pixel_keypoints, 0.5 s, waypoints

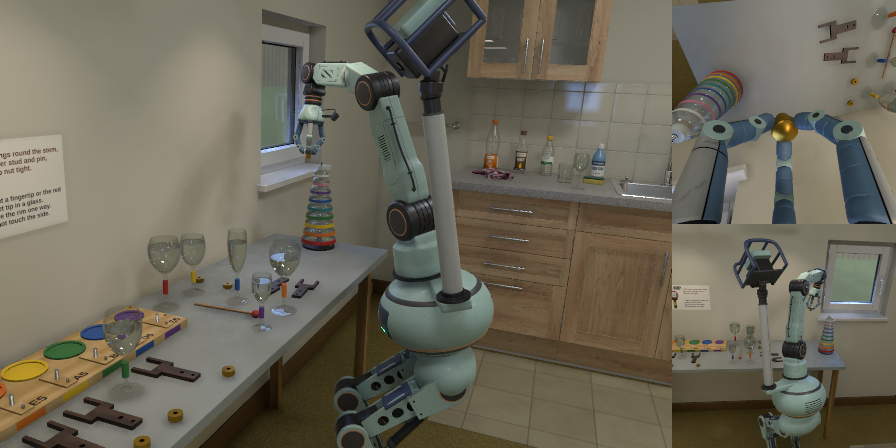R -93 -248 1908, -9 99 7, -84 -4 -54, 23, tips 0 -20 146, 18 10 145, -16 10 145. Base. Camera 611, 4 -97 -24

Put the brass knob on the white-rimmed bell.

R485332559484384556477382563t500514493i483489491m517491491 B500500500
